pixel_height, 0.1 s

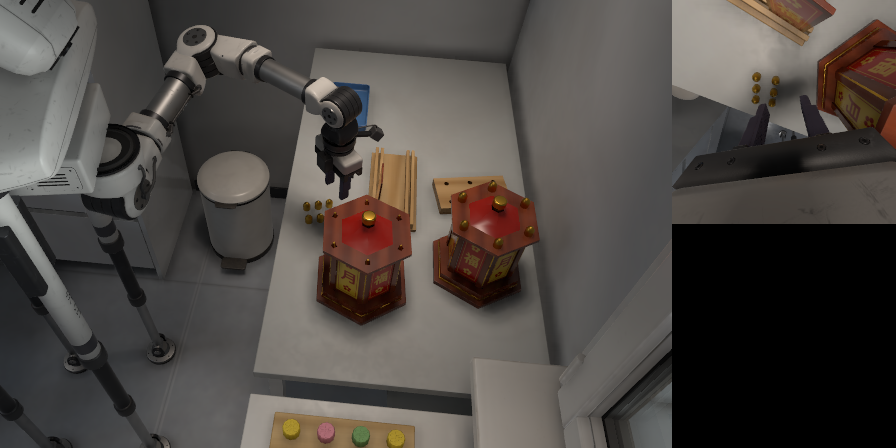R 35 967 886, 0 100 -1, 57 -1 -82, 44. Base. Camera 1102, 3 78 63, 100 -3 0

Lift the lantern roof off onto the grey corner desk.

R339180167500482500500
